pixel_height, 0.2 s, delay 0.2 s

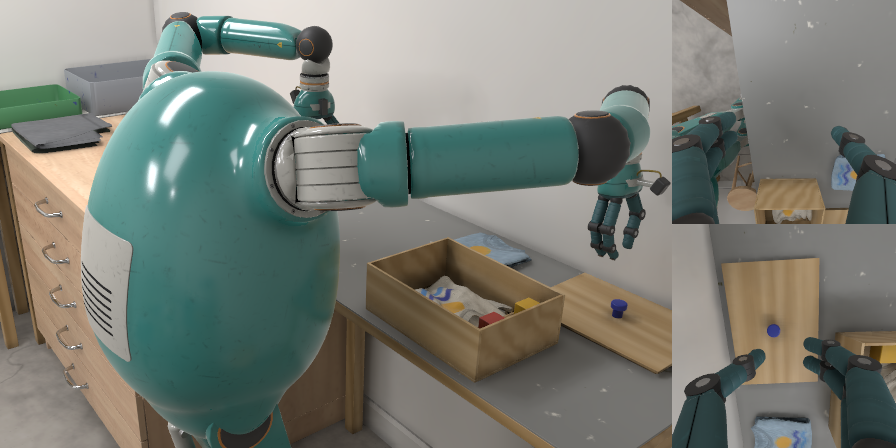R 487 522 1131, 7 99 -10, -80 0 -60, 41, tips 0 -29 145, 12 29 147, -12 29 147. L -41 480 1466, 0 100 1, 85 0 53, 105, tips 0 62 146, 12 -60 147, -12 -61 147. Base. Camera 677, 0 40 92, 100 -1 0

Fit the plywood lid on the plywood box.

R621259123508500505501t500500500i500500499m500501499 L314157197500500500501t500500500i500499500m500500500 B500500500
